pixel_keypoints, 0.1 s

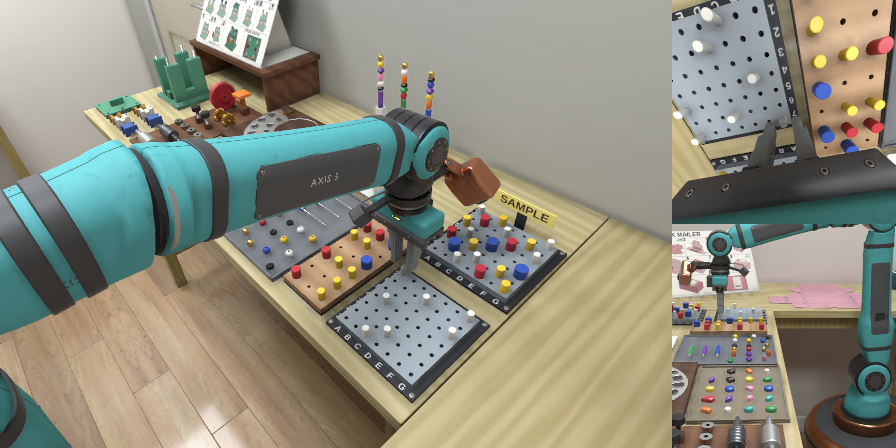R 116 60 738, 6 76 65, -66 -46 60, 24. Camera 565, -6 -76 -65

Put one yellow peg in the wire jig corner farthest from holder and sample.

R561448504
